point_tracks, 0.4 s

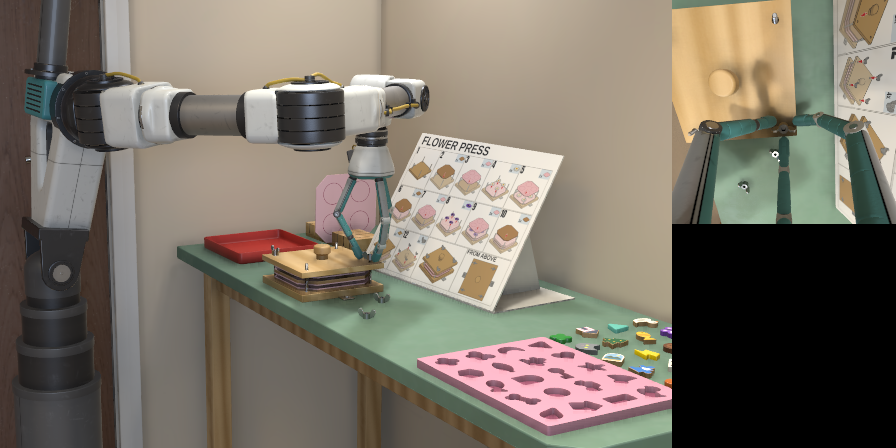R 64 55 2044, 0 98 20, 99 2 -10, 26, tips 0 -19 199, 18 10 199, -17 10 199. Base. Camera 518, 0 -98 -19
0: (370.0, 188.6, 2.020)
1: (356.9, 252.1, 2.046)
2: (381.8, 252.8, 2.042)
3: (0.000, -0.019, 0.199)
4: (0.018, 0.010, 0.199)
5: (-0.017, 0.010, 0.199)
base: (0.000, 0.000, 0.000)

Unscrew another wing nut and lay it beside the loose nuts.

0: (370.0, 188.6, 2.020)
1: (360.4, 252.2, 2.045)
2: (378.3, 252.7, 2.042)
3: (0.000, -0.010, 0.199)
4: (0.013, 0.007, 0.199)
5: (-0.011, 0.007, 0.199)
